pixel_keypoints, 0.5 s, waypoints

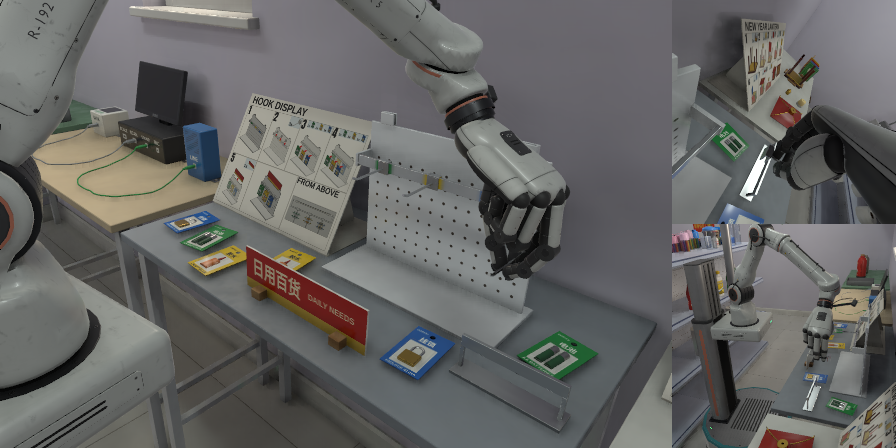R 237 51 713, -6 93 37, 72 30 -63, 0, tips 21 56 176, 34 76 178, 9 77 177, -14 61 80, -31 59 72. Base. Camera 542, 1 -90 -43

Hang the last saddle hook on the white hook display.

R660332584638450577651456578t501511496i499494498m500496498r500500500l501500500 B500500500
